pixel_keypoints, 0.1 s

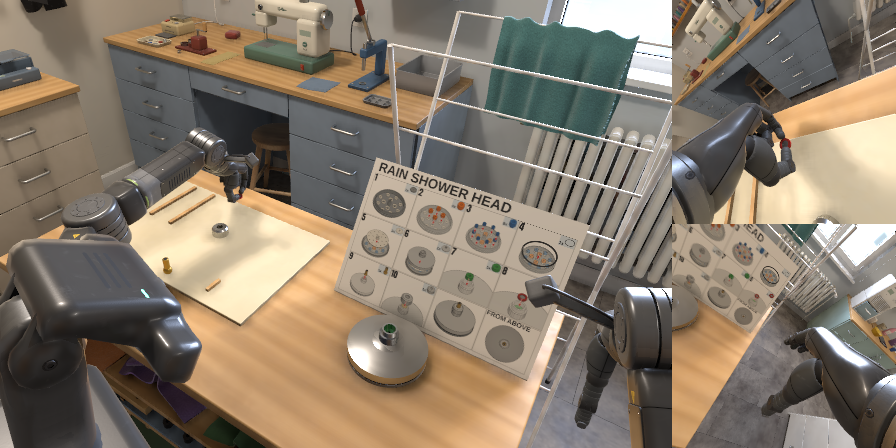R 313 191 598, -3 81 58, 55 -47 69, 96, tips 15 -12 123, 21 106 124, 4 106 125, -13 107 122, -28 104 102. L -256 -69 1289, -3 81 59, -25 56 -79, 6, tips 18 -31 107, 18 -61 108, 6 -44 65, -10 -41 58, -22 -40 53. Base. Camera 748, 3 -81 -58

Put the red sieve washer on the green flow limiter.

R792628500 L402383466404449470407445465t500498498i500505498m500499500r500499499l500500500 B500500500
